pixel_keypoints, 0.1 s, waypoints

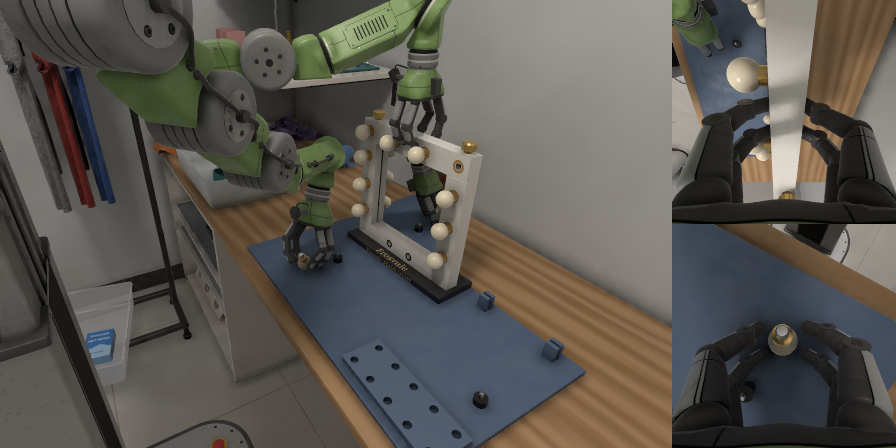R -75 87 1011, -19 96 19, -86 -26 44, 38, tips 19 -27 147, 18 27 147, -18 26 147, -18 -27 147. L 173 -180 896, 2 86 51, 83 -30 47, 26, tips 19 23 144, 18 -19 144, -18 -19 144, -18 23 145. Base. Camera 1391, 2 -87 -50

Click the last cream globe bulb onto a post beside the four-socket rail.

R477482501477558503461549499t500506500i500495500m500495500r500507500 L583300510583382505572386513t500461477i500549464m500549466r500447463 B500500500
